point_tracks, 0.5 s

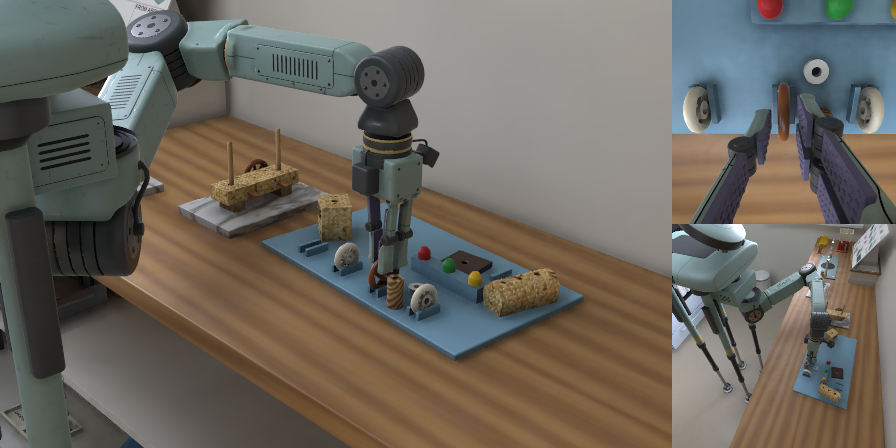R 66 40 1294, 0 91 41, 62 32 -72, 21. Base. Camera 632, 1 -91 -41
0: (385.8, 169.7, 1.246)
1: (373.7, 247.4, 1.309)
2: (393.6, 257.7, 1.280)
base: (0.000, 0.000, 0.000)

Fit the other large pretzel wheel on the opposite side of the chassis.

0: (385.8, 167.9, 1.245)
1: (376.8, 247.4, 1.303)
2: (390.4, 254.5, 1.283)
